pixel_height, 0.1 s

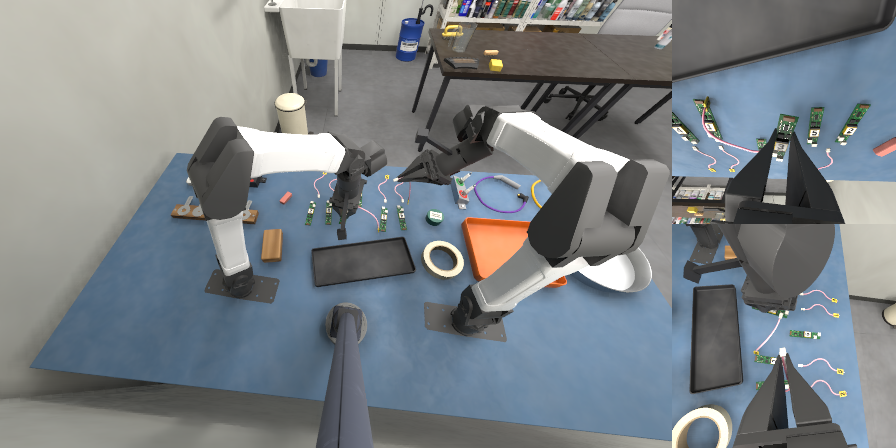R 174 444 426, -63 76 11, -12 -24 96, 7. L 25 570 393, 4 96 28, -96 -4 27, 19. Camera 631, 0 84 53, 100 0 0

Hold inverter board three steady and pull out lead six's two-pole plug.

R401177187500501500493 L341217030500497499490
